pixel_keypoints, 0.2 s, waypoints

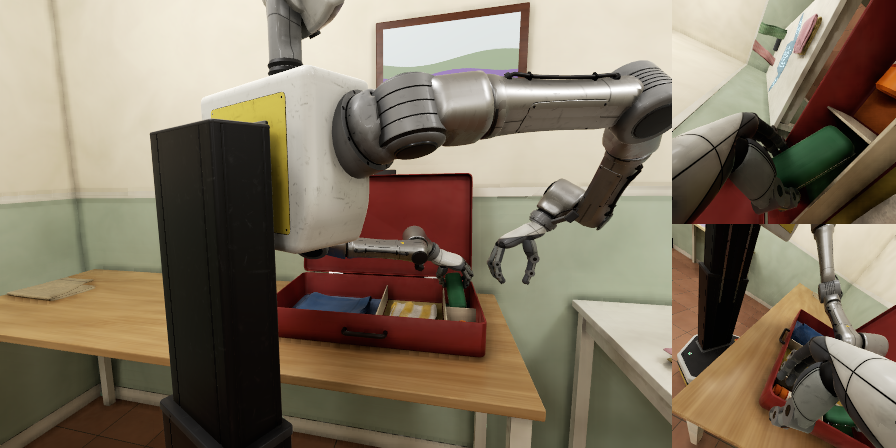R 452 137 915, 0 100 6, -96 -2 29, 39, tips 14 23 134, 25 78 135, 6 79 135, -12 79 132. L 416 210 1258, 26 79 55, -95 13 28, 49, tips 13 -16 134, 24 -82 136, 7 -82 136, -11 -82 131. Base. Camera 509, -2 -99 -14

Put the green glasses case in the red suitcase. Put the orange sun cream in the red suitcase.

R677509500686580501665578499t500500500i500500500m500500500r500500500 L614553501609591499625590502t500473494i499515497m500510498r500504499 B500500500
